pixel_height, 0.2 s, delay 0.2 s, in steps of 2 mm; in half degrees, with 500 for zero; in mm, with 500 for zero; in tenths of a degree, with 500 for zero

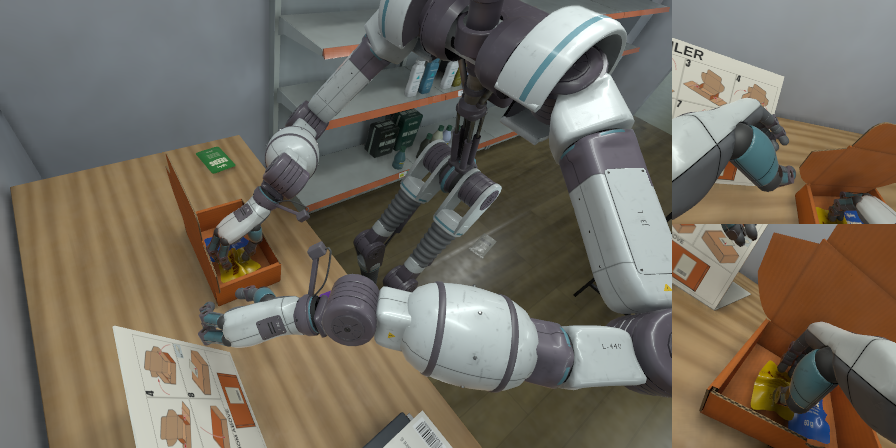R -148 742 539, -11 99 -7, -84 -12 -53, 30, tips 21 32 153, 31 81 156, 5 82 156. L -115 602 334, -51 62 59, 75 -2 67, 39, tips 21 -28 153, 30 -88 154, 5 -88 154. Base. Camera 1562, 10 73 68, 99 -14 0

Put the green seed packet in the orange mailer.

R239241436500499500534t500484500i499518499m500517499 Lt500500500i500501500m500500500 B500500500
